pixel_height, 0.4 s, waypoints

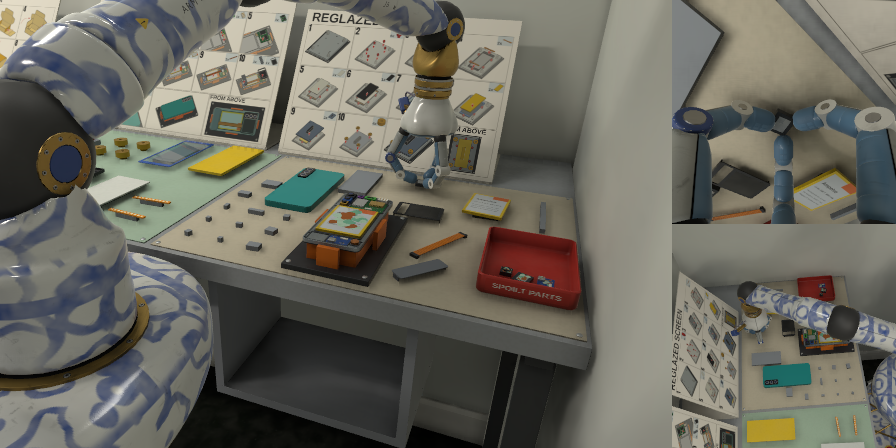R 158 314 846, 0 100 0, 99 0 -17, 19, tips 0 -17 132, 16 9 133, -16 9 133. Base. Camera 324, 1 42 91, 100 -3 0

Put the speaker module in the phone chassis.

R422180014500500500485t500503498i495498497m505497497 B500500500
